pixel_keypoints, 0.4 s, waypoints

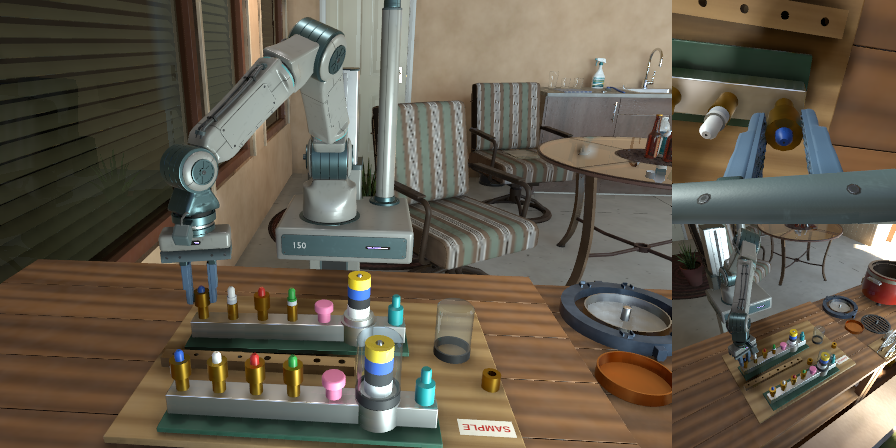R -231 123 857, 0 94 34, -99 5 -15, 27. Base. Camera 1308, 0 -94 -34

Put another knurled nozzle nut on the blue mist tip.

R360508500374611482358600519 B500500500
